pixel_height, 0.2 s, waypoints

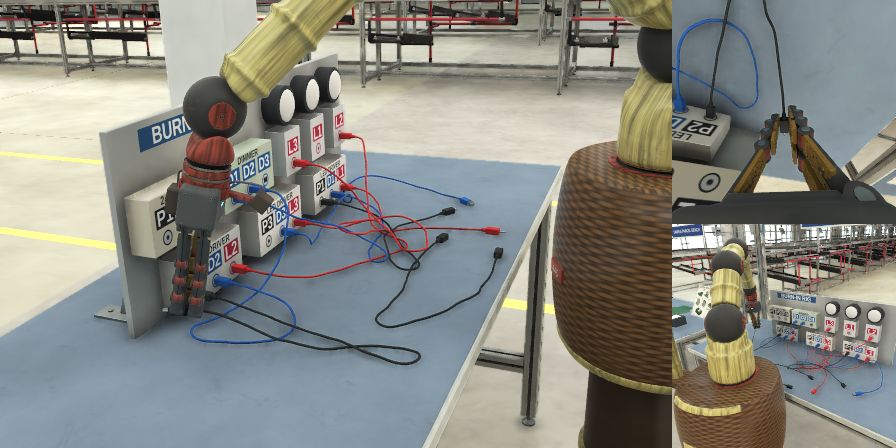R -225 456 950, -22 97 0, -3 -1 -100, 14. Camera 558, -1 35 94, 100 4 0

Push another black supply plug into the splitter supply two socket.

R205266131501514499486
